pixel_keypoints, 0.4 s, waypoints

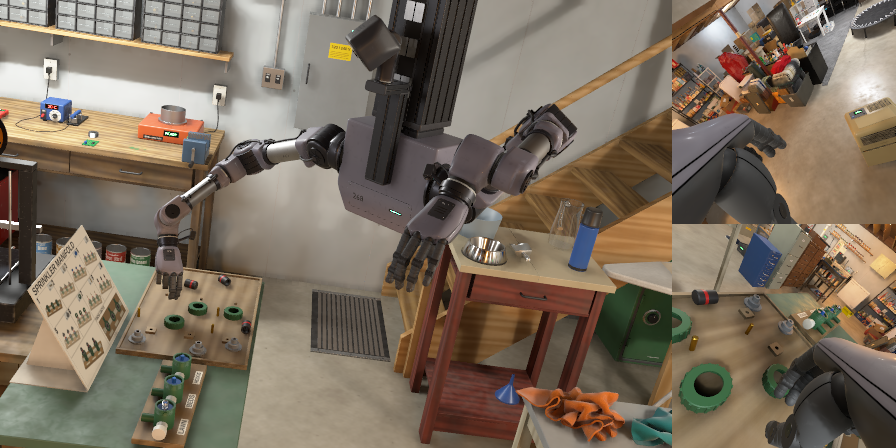R -493 206 2251, -16 92 35, 35 39 -85, 25, tips 15 27 124, 22 67 125, 5 67 125, -11 40 66, -27 38 59. L 136 81 1290, -16 92 36, 62 -18 76, 96, tips 15 12 123, 26 -105 124, 5 -106 125, -16 -106 122, -40 -102 103. Base. Camera 1148, 16 -92 -36

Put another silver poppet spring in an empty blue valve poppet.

R341527568337573567339582568t500500500i500500500m500500500r500500499l500500500 L591473500594557500558580500 B500500500
